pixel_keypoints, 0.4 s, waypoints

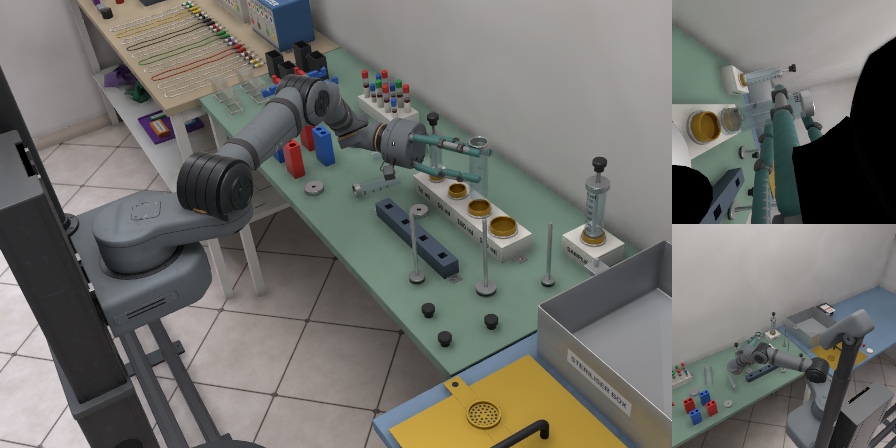R 286 -128 1579, 84 26 -48, 17 -96 -22, 56. Base. Camera 1069, -13 -79 -60

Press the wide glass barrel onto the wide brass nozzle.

R588393504637433503643384505 B500500500
